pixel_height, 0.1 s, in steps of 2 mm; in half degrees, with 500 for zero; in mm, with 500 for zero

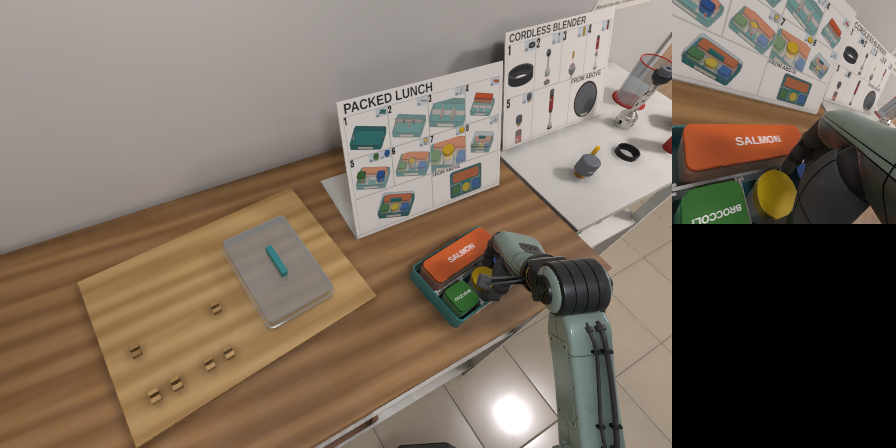R 357 666 375, 0 100 5, 20 -5 98, 38, tips 19 16 149, 20 95 150, 8 52 89, -13 48 79. Camera 1605, 6 80 59, 100 -8 0

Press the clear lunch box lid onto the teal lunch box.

R488275471500500500501t500500500i500500500m500500500r500500500
